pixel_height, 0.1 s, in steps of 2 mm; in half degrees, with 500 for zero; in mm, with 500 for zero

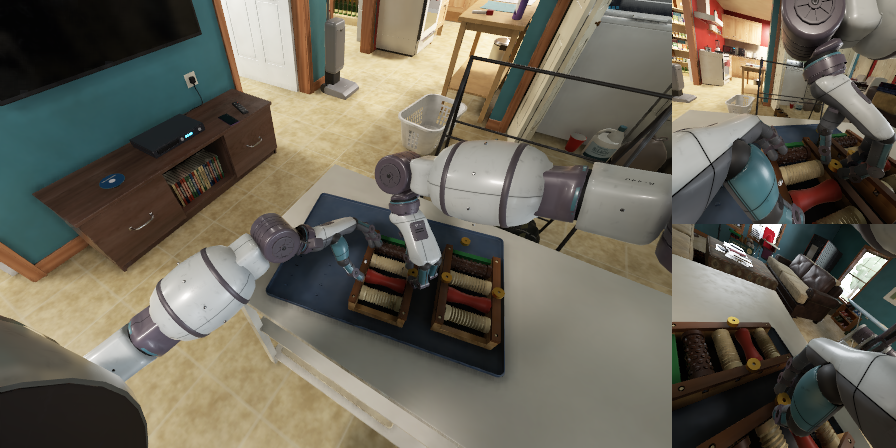R 190 613 376, 1 100 1, 28 0 -96, 15, tips 22 39 153, 34 74 154, 9 75 154. L 77 614 415, 63 74 -23, -42 8 -90, 84, tips 22 -6 153, 34 -110 155, 10 -110 155. Camera 1472, 0 76 65, 100 0 0

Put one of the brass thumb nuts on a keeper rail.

R413269429500540500486t501524492i497487496m499490496 L365258426502501500502t487503498i500499500m499500500
